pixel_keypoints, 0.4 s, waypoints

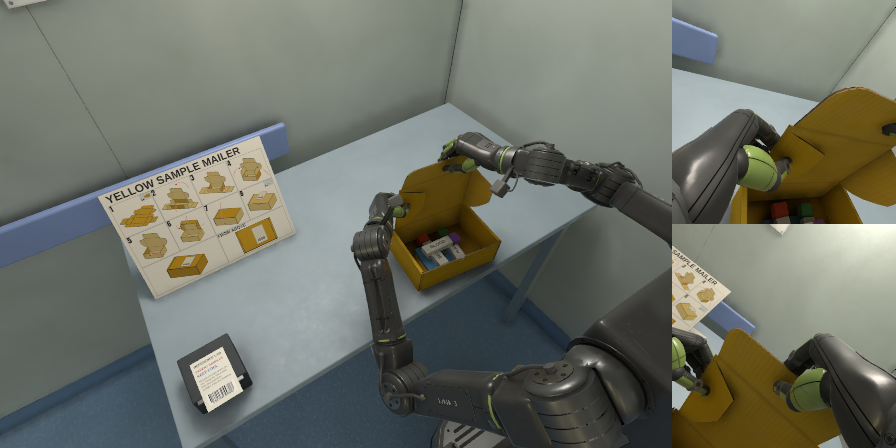R 259 -137 937, -36 26 90, -58 -81 0, 0, tips 16 43 123, 20 56 126, 4 52 125, -12 47 121, -27 50 109. L 179 -47 1004, 78 -7 62, 51 64 -58, 0, tips 14 -45 120, 17 -59 124, 4 -61 124, -13 -62 122, -28 -62 109. Base. Camera 1687, -5 -66 -75

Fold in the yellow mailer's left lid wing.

R650422511612434512609424506t500535479i498470483m501491495r501494497l500501500 L534473503570473505567469501t506474485i503520490m500508496r501506498l500499500 B500500500
